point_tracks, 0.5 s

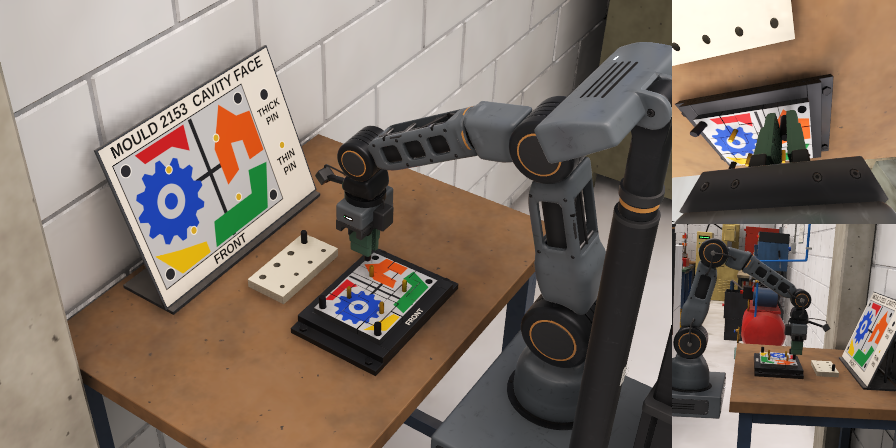R 49 34 1713, 1 79 62, 59 -50 63, 10. Base. Camera 1165, -2 -79 -62
0: (364.3, 186.5, 1.639)
1: (358.5, 247.2, 1.704)
2: (368.5, 238.1, 1.723)
base: (0.000, 0.000, 0.000)

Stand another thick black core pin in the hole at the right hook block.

0: (424.8, 203.1, 1.606)
1: (418.8, 262.8, 1.674)
2: (425.1, 256.5, 1.686)
